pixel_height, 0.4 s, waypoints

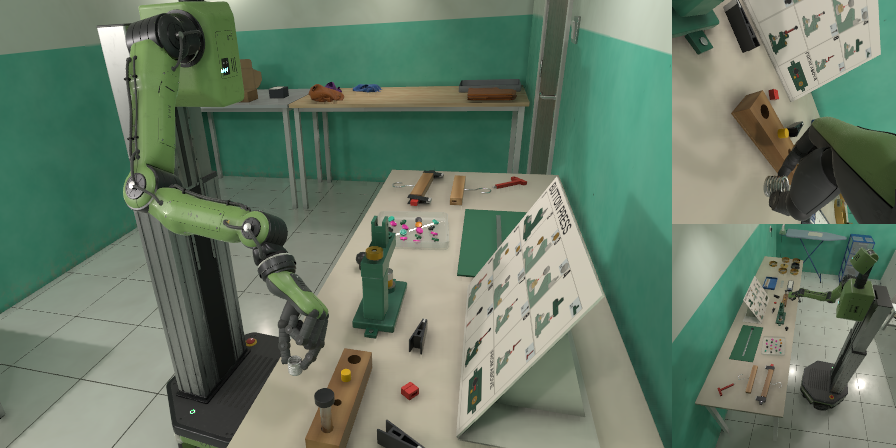R -96 510 615, -25 82 -52, 91 1 -42, 8, tips 15 30 124, 16 63 126, 7 44 64, -10 42 56. Base. Camera 574, -2 41 91, 100 6 0

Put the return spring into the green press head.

R324307135501493505492t502516495i502486495m500500499r500500500 B500500500
